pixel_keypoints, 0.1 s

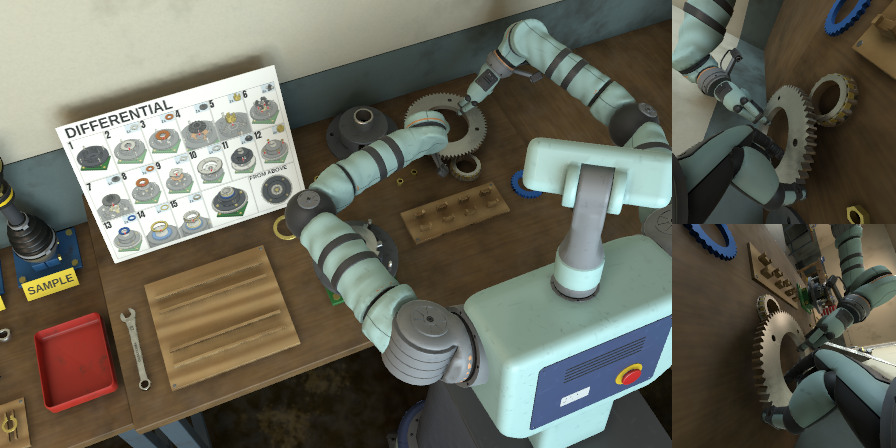R 296 -269 1499, -27 28 92, -66 64 -39, 19, tips 13 16 104, 13 59 105, 5 37 53. L 199 -179 1446, -26 27 93, -67 64 -38, 20, tips 13 -16 104, 14 -59 105, 6 -37 53. Base. Camera 1180, -1 -52 -85

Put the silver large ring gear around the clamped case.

R653289493631321492625330495t505544478i507459477m500500500 L612347493586385495593375491t505455478i507540477m500500500 B500500500
